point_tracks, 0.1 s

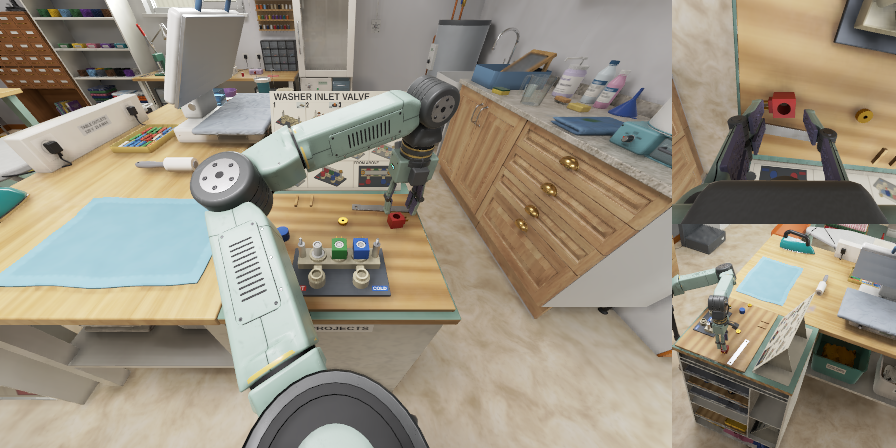R 162 -46 570, -1 68 74, -99 11 -11, 51. Base. Head 0 43. Camera 434, 0 -73 -68
0: (410.9, 164.0, 0.481)
1: (411.9, 203.6, 0.573)
2: (385.3, 206.3, 0.566)
base: (0.000, 0.000, 0.000)
head: (-0.002, 0.750)

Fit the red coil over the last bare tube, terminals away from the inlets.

0: (408.3, 164.0, 0.492)
1: (410.9, 204.8, 0.579)
2: (384.7, 207.7, 0.571)
head: (-0.003, 0.750)
